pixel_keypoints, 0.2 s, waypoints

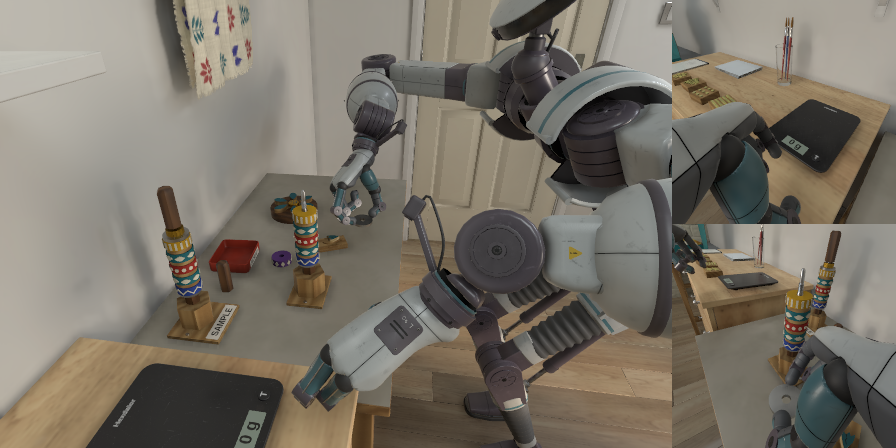R 62 -6 965, 26 96 12, -85 29 -44, 23, tips 25 28 134, 26 87 136, 9 54 80. L -2 187 516, -33 58 74, 69 -38 61, 36, tips 23 -19 141, 23 -97 143, 8 -54 93. Camera 605, -2 -86 -50

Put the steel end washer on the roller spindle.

R502397459521472456511477462t500507497i501492497m500501499 L535667500512703498483739503t500500500i500499501m500499500
